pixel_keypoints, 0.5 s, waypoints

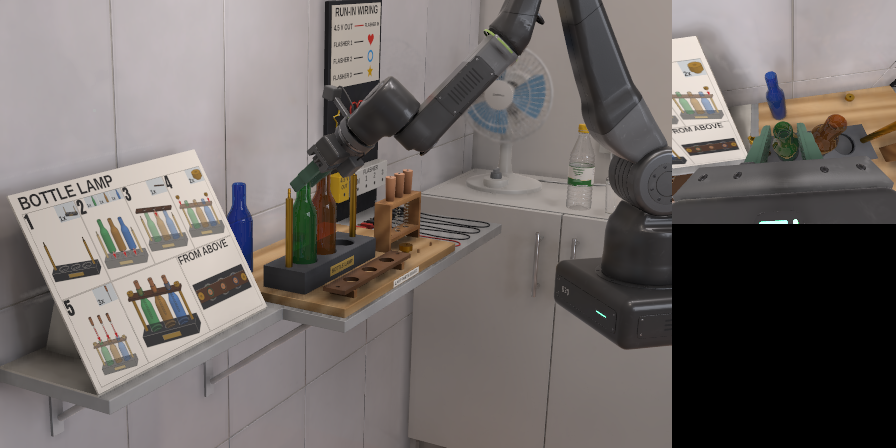R -54 -75 1756, -63 54 55, 54 -21 82, 36. Camera 586, 2 -97 -26

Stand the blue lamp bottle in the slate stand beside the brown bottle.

R487341494434405495462396502
